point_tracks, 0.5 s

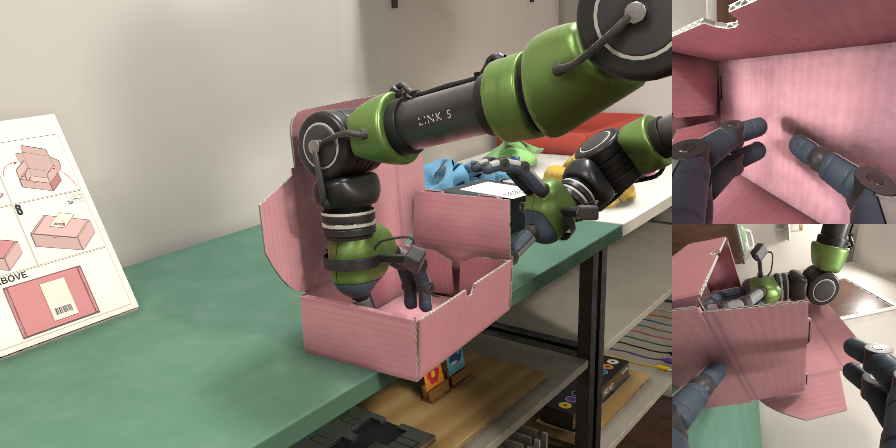R 194 -16 999, -88 2 -47, 5 -99 -13, 100, tips 0 -59 145, 12 58 147, -12 58 147. L 86 111 915, 50 65 57, -49 76 -43, 18, tips 0 13 142, 12 -23 147, -12 -22 147. Base. Camera 1189, -6 -96 -26
0: (550.6, 210.1, 1.056)
1: (479.2, 256.0, 1.007)
2: (485.9, 165.3, 0.991)
3: (0.000, -0.059, 0.145)
4: (0.012, 0.058, 0.147)
5: (-0.012, 0.058, 0.147)
10: (357.6, 252.8, 0.846)
11: (398.8, 327.9, 0.907)
12: (413.0, 302.0, 0.923)
13: (0.000, 0.013, 0.142)
14: (0.012, -0.023, 0.147)
15: (-0.012, -0.022, 0.147)
base: (0.000, 0.000, 0.000)

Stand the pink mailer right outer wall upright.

0: (547.6, 222.3, 1.056)
1: (476.9, 265.9, 1.007)
2: (481.7, 185.0, 0.992)
3: (0.000, -0.051, 0.145)
4: (0.012, 0.052, 0.147)
5: (-0.012, 0.051, 0.147)
10: (358.8, 262.1, 0.846)
11: (392.1, 352.6, 0.896)
12: (422.5, 296.5, 0.932)
13: (0.000, 0.057, 0.147)
15: (-0.012, -0.023, 0.147)
